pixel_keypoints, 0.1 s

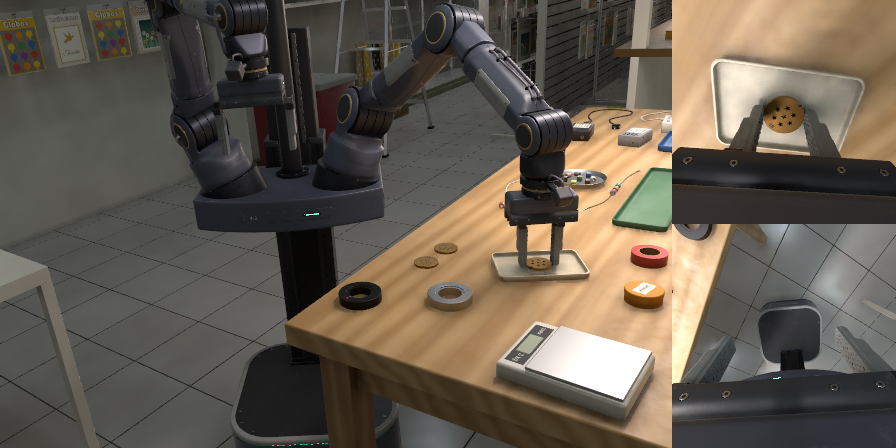R -138 -142 1094, 8 93 37, -100 7 6, 110. L 354 59 1061, 9 93 37, -100 7 6, 44. Camera 495, -9 -93 -37

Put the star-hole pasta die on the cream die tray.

R414281500458377500388385500 L703455501684553500717549501
